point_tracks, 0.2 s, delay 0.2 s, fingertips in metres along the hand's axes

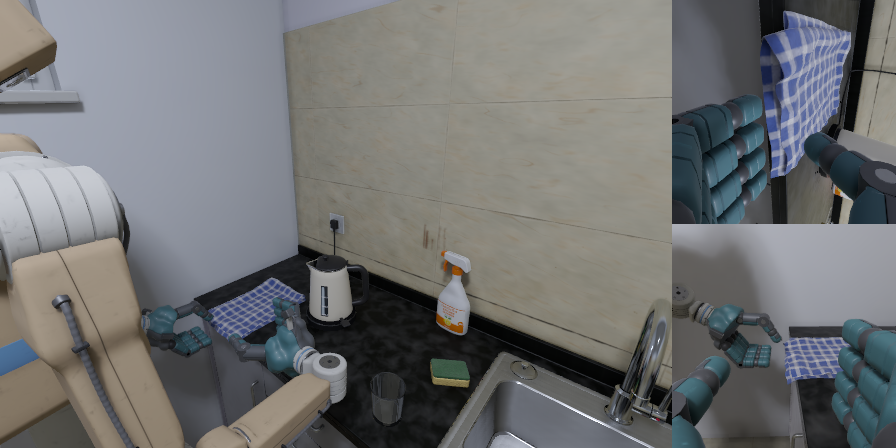R -198 274 850, -70 -16 70, 71 -26 65, 109, tips 0 -69 181, 43 66 184, 14 66 184, -14 66 184, -43 66 184. L -445 342 1075, 63 24 74, 32 -95 4, 40, tips 0 34 180, 43 -31 184, 14 -31 184, -14 -31 184, -43 -31 184. Camera 1515, -3 -94 -34
0: (286.7, 346.4, 0.766)
1: (237.3, 339.1, 0.808)
2: (279.9, 316.2, 0.892)
3 thumb: (0.000, -0.069, 0.181)
4 index: (0.043, 0.066, 0.184)
5 middle: (0.014, 0.066, 0.184)
6 ring: (-0.014, 0.066, 0.184)
7 little: (-0.043, 0.066, 0.184)
10: (164.5, 325.4, 0.986)
11: (204.2, 317.1, 1.076)
12: (198.2, 334.3, 1.073)
13 thumb: (0.000, 0.034, 0.180)
14 index: (0.043, -0.031, 0.184)
15 middle: (0.014, -0.031, 0.184)
16 ring: (-0.014, -0.031, 0.184)
17 little: (-0.043, -0.031, 0.184)

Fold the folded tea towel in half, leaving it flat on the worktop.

0: (286.7, 346.5, 0.766)
1: (237.1, 339.2, 0.807)
2: (280.0, 316.1, 0.892)
3 thumb: (0.000, -0.069, 0.180)
4 index: (0.043, 0.067, 0.184)
5 middle: (0.014, 0.067, 0.184)
6 ring: (-0.014, 0.067, 0.184)
7 little: (-0.043, 0.067, 0.184)
10: (163.0, 335.5, 0.988)
11: (202.9, 322.5, 1.076)
12: (198.7, 339.7, 1.078)
13 thumb: (0.000, 0.035, 0.180)
15 middle: (0.014, -0.032, 0.184)
16 ring: (-0.014, -0.032, 0.184)
